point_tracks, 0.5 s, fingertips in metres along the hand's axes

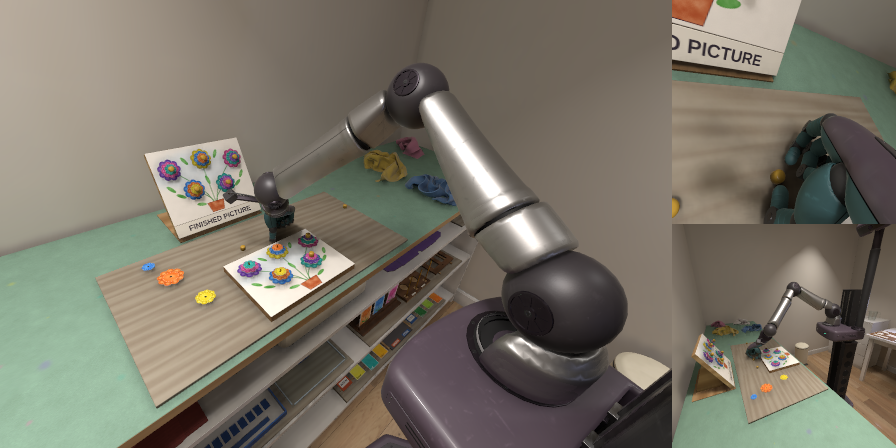R -177 31 874, -8 83 56, -3 -56 83, 13, tips 17 27 106, 17 67 108, 6 44 74, -10 40 66, -21 39 59. Base. Camera 542, 9 -83 -56
0: (272.4, 197.6, 0.807)
1: (273.0, 237.2, 0.860)
2: (274.5, 230.4, 0.887)
3 thumb: (0.017, 0.027, 0.106)
4 index: (0.017, 0.067, 0.108)
5 middle: (0.006, 0.044, 0.074)
6 ring: (-0.010, 0.040, 0.066)
7 little: (-0.021, 0.039, 0.059)
base: (0.000, 0.000, 0.000)

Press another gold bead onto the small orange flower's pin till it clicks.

0: (272.4, 200.6, 0.812)
1: (272.9, 239.7, 0.866)
2: (274.5, 232.9, 0.893)
4 index: (0.017, 0.067, 0.107)
6 ring: (-0.010, 0.040, 0.065)
